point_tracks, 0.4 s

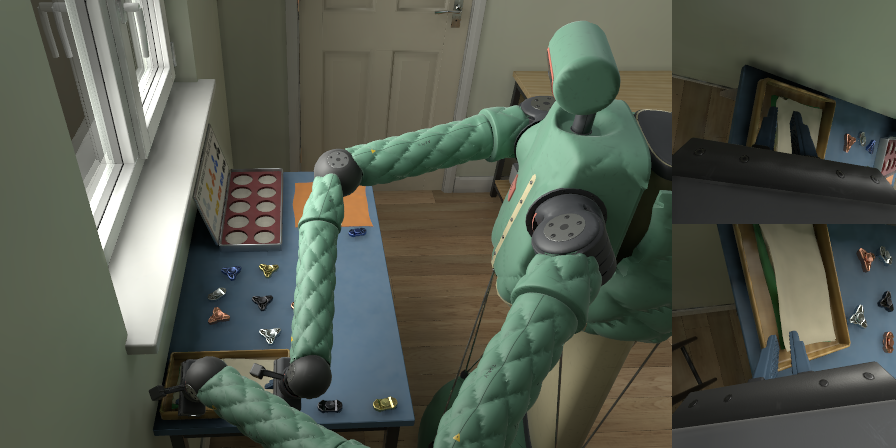R -149 382 1359, -46 38 80, -3 -91 41, 16. L -347 385 1347, -46 38 80, -3 -91 41, 19. Base. Camera 1217, 2 -78 -63
0: (290.7, 382.6, 1.262)
1: (269.3, 399.5, 1.351)
2: (269.6, 383.2, 1.366)
10: (195.3, 385.4, 1.251)
11: (181.4, 385.1, 1.355)
12: (180.1, 402.8, 1.339)
base: (0.000, 0.000, 0.000)

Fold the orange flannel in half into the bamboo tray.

0: (295.2, 366.1, 1.263)
1: (273.5, 391.2, 1.343)
2: (273.8, 371.4, 1.366)
10: (199.6, 368.9, 1.252)
11: (185.3, 374.2, 1.354)
12: (183.5, 393.2, 1.333)
